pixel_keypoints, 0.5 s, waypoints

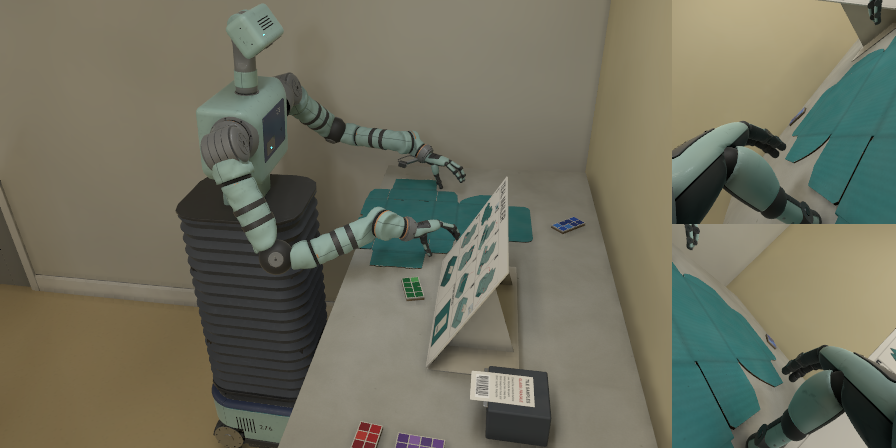R 291 56 1666, 54 67 51, 81 -57 -11, 73, tips 13 -3 105, 18 83 105, 3 83 105. L 376 -136 1993, 45 88 15, -65 21 73, 73, tips 12 3 105, 17 -83 105, 3 -83 105. Base. Camera 922, -7 -87 -49

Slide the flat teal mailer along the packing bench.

R585485500590544500620513500t500498499i500500500m500500500 L597388500601442502626431498t501501499i500500500m500501500 B500500500
